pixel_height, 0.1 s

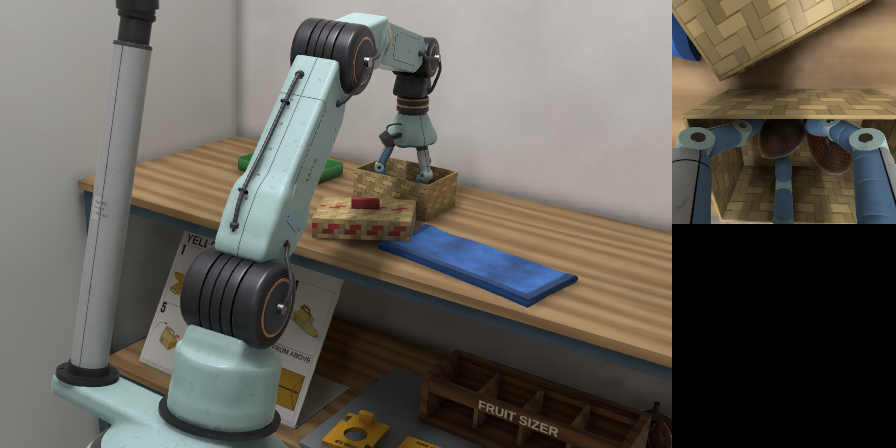R 159 496 1563, 3 100 -1, -42 2 91, 50, tips 0 -34 147, 28 17 146, -28 16 146. Base. Camera 536, 1 34 94, 100 -4 0

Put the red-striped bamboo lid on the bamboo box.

R409180057500500500501t500500500i500500500m500500500 B500500500
